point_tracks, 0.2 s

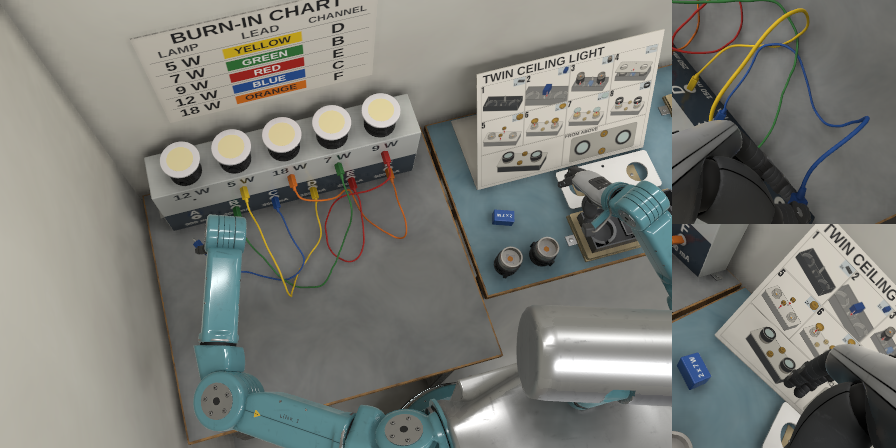R 500 -36 1392, 3 42 90, -27 -87 42, 96, tips 15 -12 123, 21 106 124, 4 106 125. L -269 48 1367, -75 18 64, -61 19 -77, 0, tips 18 -37 124, 15 -60 127, 6 -45 62. Base. Camera 1445, -1 -36 -93
0: (593.4, 177.5, 1.283)
1: (586.6, 229.9, 1.368)
2: (563.4, 182.1, 1.416)
3: (0.015, -0.012, 0.123)
4: (0.021, 0.106, 0.124)
5: (0.004, 0.106, 0.125)
10: (241.8, 236.8, 1.290)
11: (199.5, 247.7, 1.359)
12: (207.1, 245.5, 1.375)
13: (0.018, -0.037, 0.124)
14: (0.015, -0.060, 0.127)
15: (0.006, -0.045, 0.062)
base: (0.000, 0.000, 0.000)

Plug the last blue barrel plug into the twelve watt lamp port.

0: (593.4, 177.6, 1.284)
1: (586.6, 229.9, 1.368)
2: (563.4, 182.1, 1.416)
10: (240.6, 230.1, 1.301)
11: (199.2, 236.4, 1.373)
12: (207.1, 235.8, 1.388)
13: (0.019, -0.062, 0.112)
14: (0.020, -0.032, 0.114)
